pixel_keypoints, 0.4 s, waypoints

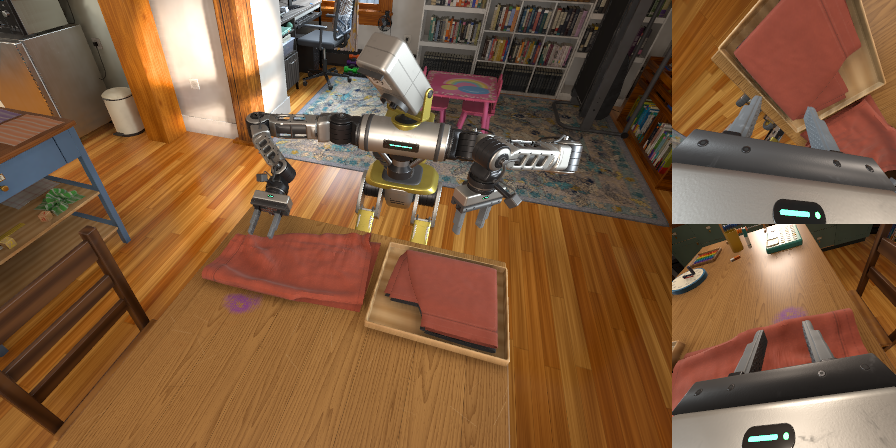R -217 23 1054, -26 89 -38, -96 -19 21, 51. L 338 4 928, 0 75 66, -93 24 -27, 60. Base. Camera 840, 0 -75 -66

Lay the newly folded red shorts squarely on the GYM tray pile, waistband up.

R438457500436514501414507501 L642444500617507500643495500 B500500358
